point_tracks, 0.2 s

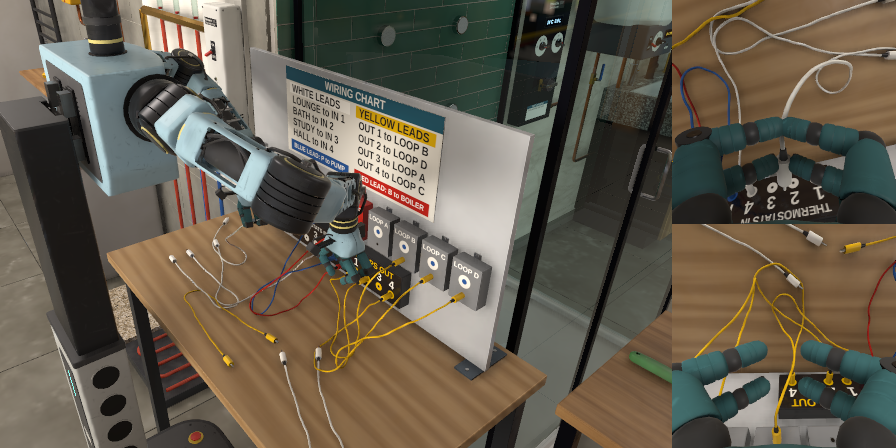R 19 120 1183, 2 86 51, -62 -39 68, 25, tips 19 -20 109, 19 21 109, -19 20 109, -19 -20 109. L -228 10 1480, -4 88 48, -37 -46 81, 0, tips 19 4 108, 19 -7 108, -19 -11 107, -19 11 107. Base. Camera 884, 1 -87 -49
0: (342.9, 231.5, 1.122)
1: (350.1, 283.3, 1.168)
2: (337.1, 273.9, 1.198)
3: (0.019, -0.020, 0.109)
4: (0.019, 0.021, 0.109)
5: (-0.019, 0.020, 0.109)
6: (-0.019, -0.020, 0.109)
10: (249.6, 186.6, 1.422)
11: (250.3, 225.1, 1.488)
12: (252.1, 228.5, 1.472)
13: (0.019, 0.004, 0.108)
14: (0.019, -0.007, 0.108)
15: (-0.019, -0.011, 0.107)
16: (-0.019, 0.011, 0.107)
base: (0.000, 0.000, 0.000)

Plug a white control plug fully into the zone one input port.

0: (342.9, 231.6, 1.122)
1: (350.2, 283.5, 1.168)
2: (337.1, 274.0, 1.198)
10: (263.2, 202.1, 1.488)
11: (264.3, 238.0, 1.555)
12: (267.5, 241.1, 1.540)
13: (0.019, -0.007, 0.097)
14: (0.019, 0.011, 0.091)
15: (-0.019, 0.006, 0.092)
16: (-0.019, -0.006, 0.092)
